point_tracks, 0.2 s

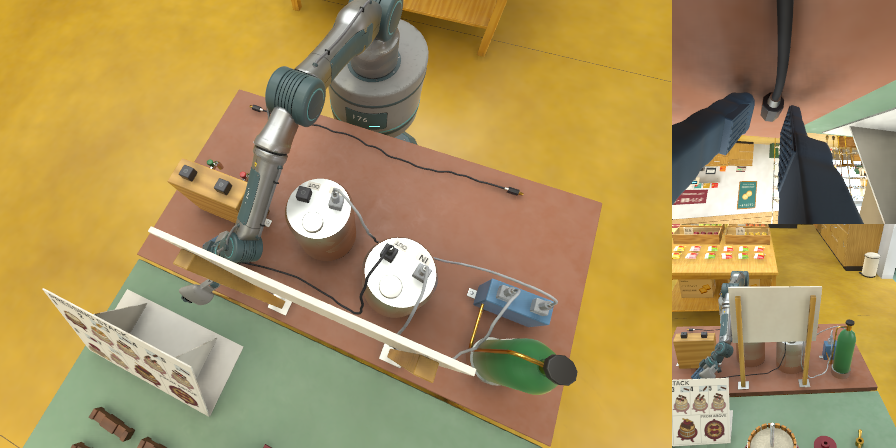R -398 105 1013, -68 19 71, -27 84 -48, 29. Base. Camera 980, -9 -33 -94
0: (219.4, 252.8, 0.928)
1: (205.7, 250.9, 1.025)
2: (198.2, 265.3, 1.001)
base: (0.000, 0.000, 0.000)

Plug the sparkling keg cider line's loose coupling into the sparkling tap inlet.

0: (219.9, 253.3, 0.935)
1: (206.0, 251.8, 1.032)
2: (199.2, 264.9, 1.010)
